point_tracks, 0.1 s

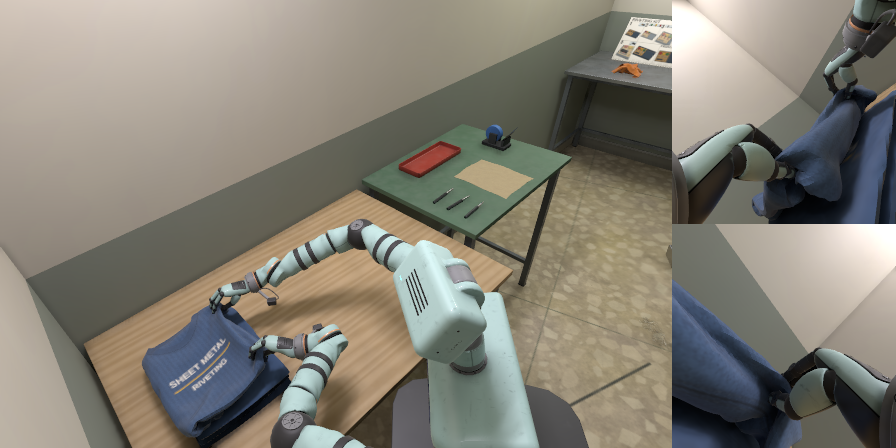R -351 255 1200, -58 77 27, -72 -34 -60, 2, tips 15 33 103, 18 49 106, 6 48 106. L -202 348 1062, -64 62 46, 77 51 39, 1, tips 11 -40 104, 13 -54 105, 3 -53 105. Base. Camera 1027, -7 -79 -61
0: (237.7, 279.3, 1.168)
1: (220.2, 309.7, 1.207)
2: (213.4, 308.1, 1.193)
3: (0.015, 0.033, 0.103)
4: (0.018, 0.049, 0.106)
5: (0.006, 0.048, 0.106)
10: (284.9, 332.9, 1.007)
11: (261.8, 356.8, 1.067)
12: (255.0, 353.7, 1.058)
13: (0.011, -0.040, 0.104)
14: (0.013, -0.054, 0.105)
15: (0.003, -0.053, 0.105)
base: (0.000, 0.000, 0.000)

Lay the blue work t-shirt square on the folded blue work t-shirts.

0: (241.4, 279.3, 1.181)
1: (224.1, 309.7, 1.219)
2: (218.1, 308.5, 1.207)
3: (0.017, 0.062, 0.088)
4: (0.016, 0.023, 0.093)
5: (0.004, 0.035, 0.099)
10: (288.7, 333.1, 1.018)
11: (265.9, 356.6, 1.078)
12: (259.6, 353.7, 1.071)
13: (0.017, -0.072, 0.086)
14: (0.016, -0.033, 0.096)
15: (0.004, -0.042, 0.100)
